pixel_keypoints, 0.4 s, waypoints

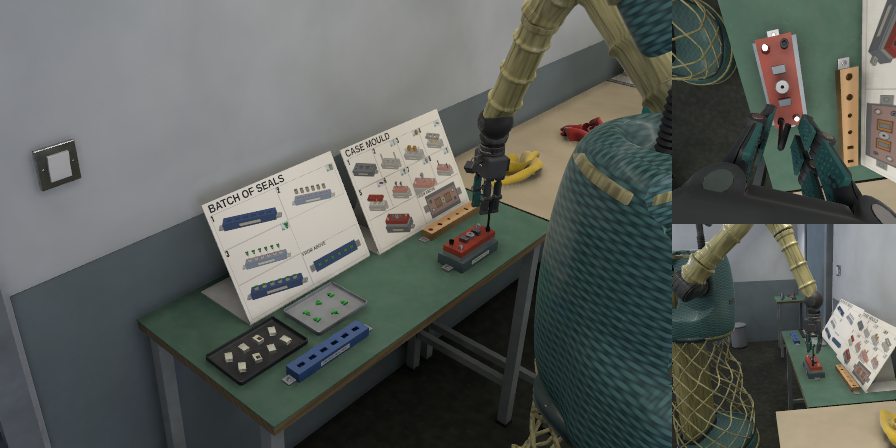R 394 -55 1907, -1 87 50, -31 -48 82, 32. Base. Camera 1058, 0 -86 -50

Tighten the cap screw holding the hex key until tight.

R653405501649469508646464494 B500500500
